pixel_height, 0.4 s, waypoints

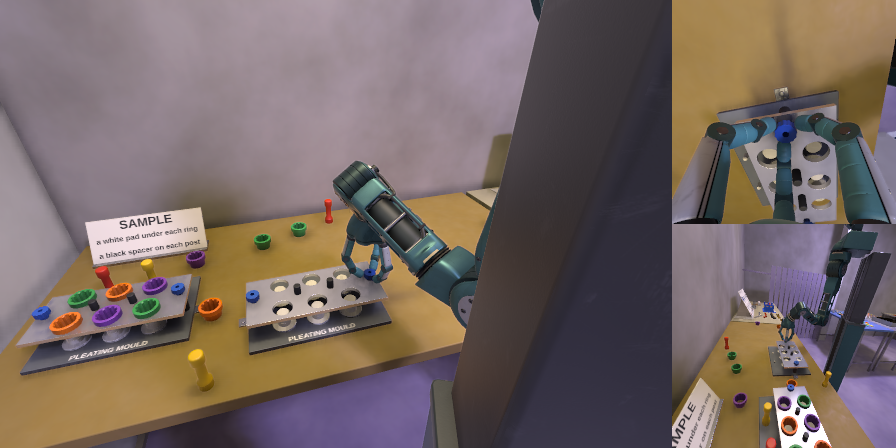R 61 437 561, 0 100 0, -45 0 -89, 26, tips 0 -20 151, 21 12 152, -18 11 151. Base. Camera 511, -2 49 87, 100 3 0

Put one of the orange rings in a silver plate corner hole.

R367266087500499500529t500482501i512507500m486508501 B500500500
